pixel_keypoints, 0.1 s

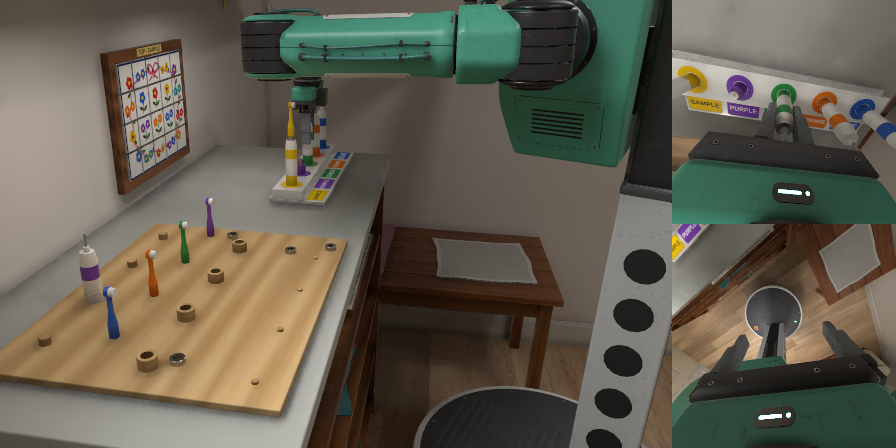R 310 -420 1288, -1 93 37, 53 -31 79, 110. L -66 -202 1379, -1 93 38, 17 -37 91, 23. Base. Camera 426, 2 -93 -38

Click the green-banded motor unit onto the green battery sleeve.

R646132500 L470292500474365507468375494 B500500500
